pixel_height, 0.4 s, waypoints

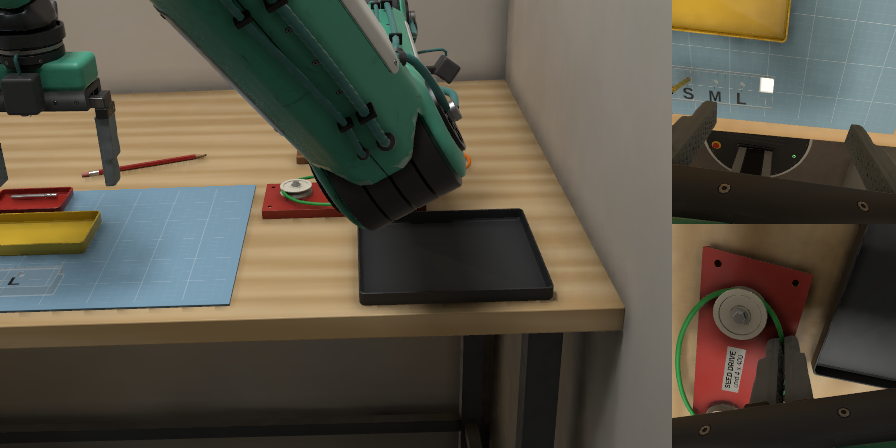R 28 447 986, 0 100 0, 40 -1 -92, 3. L -305 349 848, 0 100 0, 100 0 -8, 110. Camera 476, -2 44 90, 100 4 0

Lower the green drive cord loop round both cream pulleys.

R374190030500500500498 L054171128500500500500
